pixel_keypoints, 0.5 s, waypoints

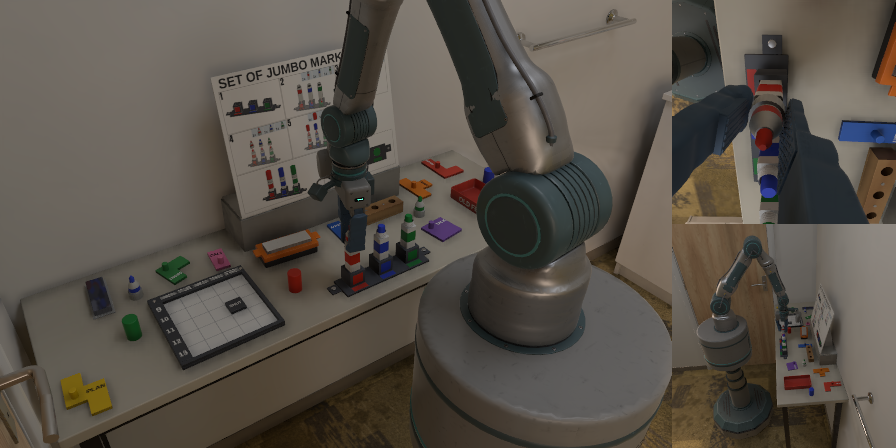R 28 26 1154, 2 82 57, -28 -54 79, 27. Base. Camera 784, -2 -82 -57

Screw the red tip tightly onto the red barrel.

R513441501516532495512504506 B500500500
